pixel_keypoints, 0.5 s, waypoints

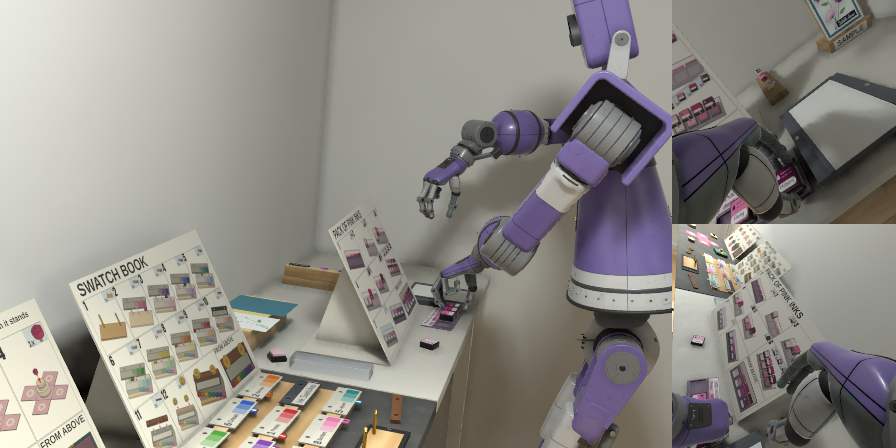R 255 -28 2089, -8 98 21, -89 3 -46, 42, tips 16 19 124, 24 75 125, 6 76 125, -10 40 66. L 292 199 2094, -7 98 21, 94 14 -31, 36, tips 15 -22 124, 24 -74 125, 7 -74 125, -10 -43 56. Base. Camera 625, 8 -98 -21

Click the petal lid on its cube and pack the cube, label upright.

R607410500611481499592482501t500500500i500501500m500500500r500500499 L621545499630618499604612500t500504500i500498500m499498501r500502508 B500500500
